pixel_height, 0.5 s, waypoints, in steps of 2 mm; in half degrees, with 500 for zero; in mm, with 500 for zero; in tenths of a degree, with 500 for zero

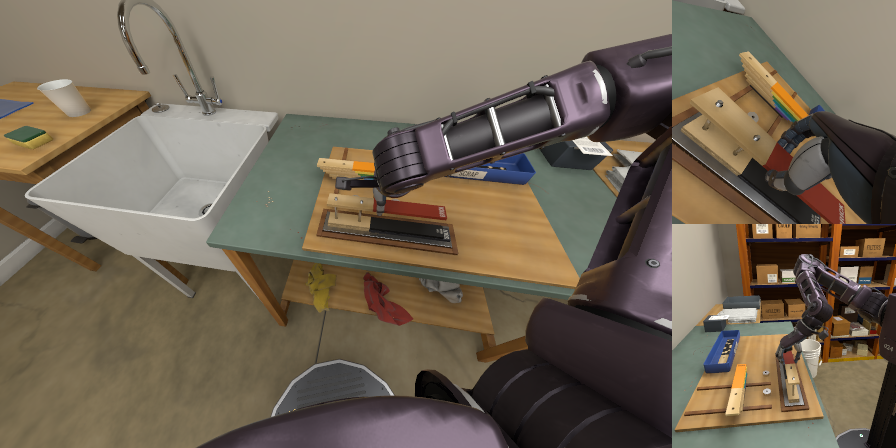R 95 351 331, 5 100 -1, 15 0 99, 29, tips 13 20 104, 19 61 105, 6 61 105, -8 34 48, -18 34 43. Base. Camera 1305, 0 78 62, 100 0 0

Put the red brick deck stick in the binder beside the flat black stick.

R378211464500500501485t500515497i499492498m500492498r500501500l500500500 B500500500
